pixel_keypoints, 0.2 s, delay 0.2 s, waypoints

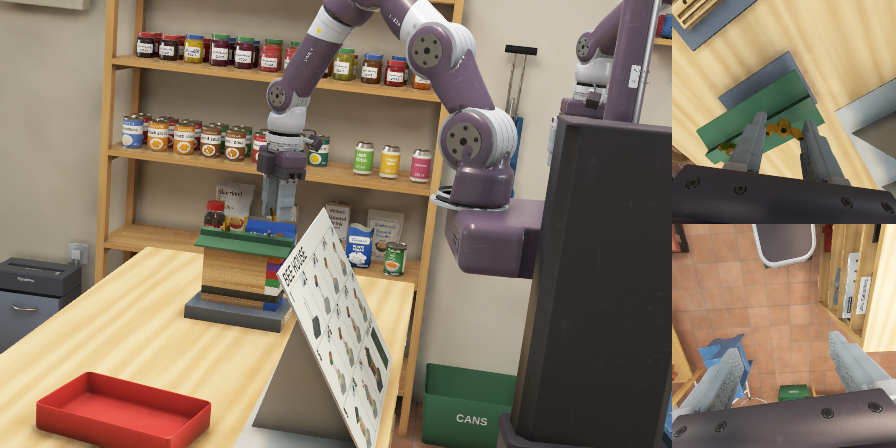R 476 -119 1770, -10 97 23, -99 -10 -2, 94. L -114 -22 1723, -12 96 24, 61 26 -75, 38. Base. Camera 611, 10 -97 -24

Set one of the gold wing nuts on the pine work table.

R750317500768413500711404500 L483387530485481531470472527 B500500499
